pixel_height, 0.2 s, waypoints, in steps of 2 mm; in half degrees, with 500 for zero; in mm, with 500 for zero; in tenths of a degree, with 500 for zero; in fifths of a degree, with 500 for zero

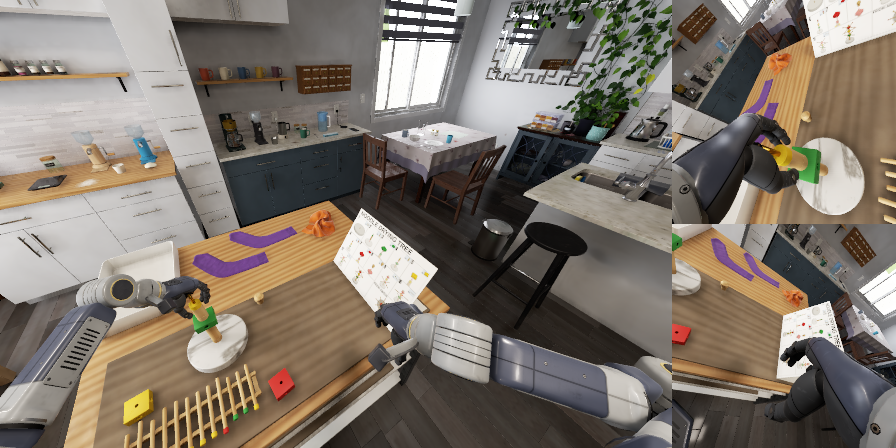R 122 515 244, 0 100 0, -26 0 97, 70, tips 15 5 125, 24 90 126, 6 89 125, -10 40 66, -22 39 60. L -411 594 378, 0 100 -1, -31 -1 -95, 38, tips 15 -20 125, 24 -73 125, 6 -73 125, -10 -40 62, -21 -39 57. Base. Head 0 37. Camera 1706, 0 61 80, 100 0 0

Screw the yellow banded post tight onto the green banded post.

R389338596500500500499t500501500i500500499m500500500r500500500l501500500 L196305556500452500499t500500500i500500500m500500500r500501502l500500501 B500500500
